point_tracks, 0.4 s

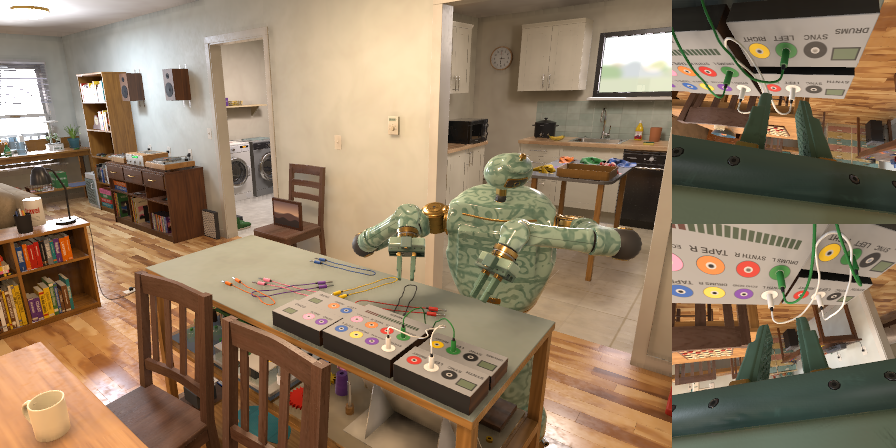R 212 158 1387, -11 89 -44, 98 2 -20, 27. L 403 201 1282, -53 84 -7, 48 23 -85, 27. Base. Camera 758, -3 -96 -28
0: (406.2, 239.3, 1.440)
1: (397.0, 274.8, 1.392)
2: (412.5, 275.4, 1.382)
10: (500.1, 258.2, 1.290)
11: (484.8, 297.5, 1.262)
12: (472.5, 291.5, 1.301)
base: (0.000, 0.000, 0.000)

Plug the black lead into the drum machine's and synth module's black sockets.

0: (406.1, 239.5, 1.440)
1: (396.9, 275.1, 1.391)
2: (412.4, 275.7, 1.382)
10: (500.1, 258.3, 1.290)
11: (484.8, 297.6, 1.262)
12: (472.5, 291.6, 1.301)
base: (-0.036, 0.024, -0.078)
